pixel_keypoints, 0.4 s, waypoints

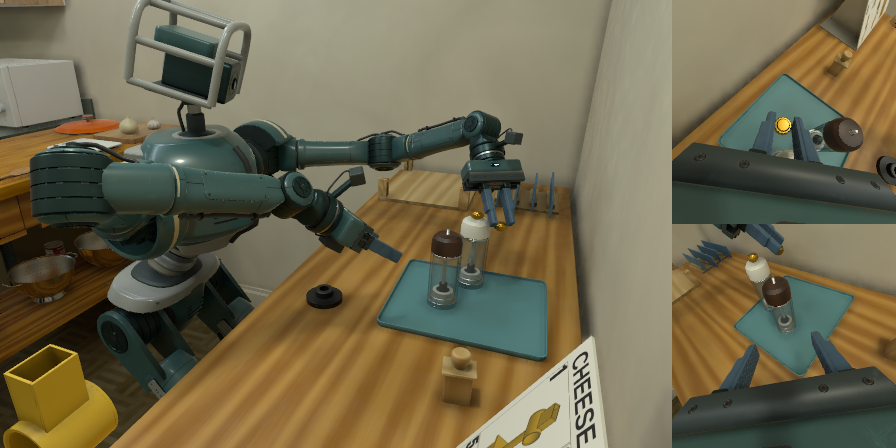R 83 39 860, 75 40 53, 41 35 -84, 73. L 321 -9 932, 7 93 -37, -99 4 -9, 23. Base. Camera 528, 0 -92 -39

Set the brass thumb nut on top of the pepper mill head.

R495490500 L614398474618480474629480471 B500500500
